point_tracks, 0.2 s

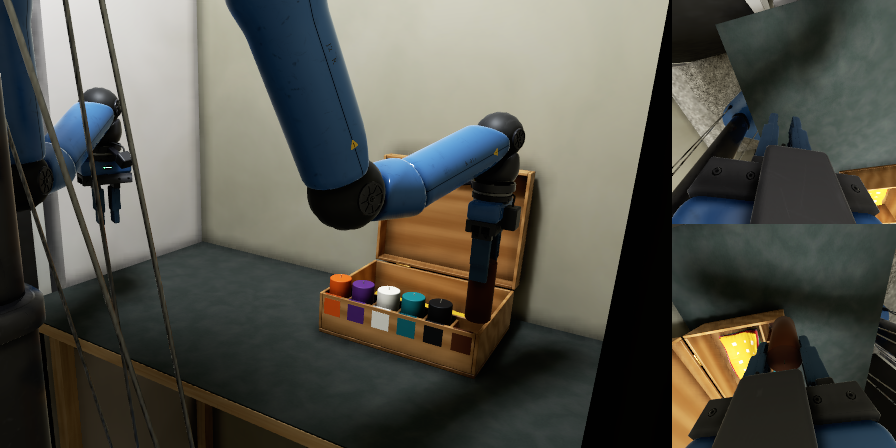R 247 76 955, -4 96 27, -50 21 -84, 43. L -470 -14 1173, -4 96 27, 80 -13 59, 18. Base. Camera 527, 4 -96 -27
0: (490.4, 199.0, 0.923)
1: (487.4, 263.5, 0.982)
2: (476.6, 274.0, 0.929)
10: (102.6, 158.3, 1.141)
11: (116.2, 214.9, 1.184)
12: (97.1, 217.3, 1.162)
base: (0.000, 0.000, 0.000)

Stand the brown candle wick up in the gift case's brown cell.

0: (483.9, 199.7, 0.949)
1: (480.6, 263.0, 1.004)
2: (471.3, 271.9, 0.959)
10: (102.5, 158.3, 1.141)
11: (116.2, 214.9, 1.184)
12: (97.0, 217.3, 1.162)
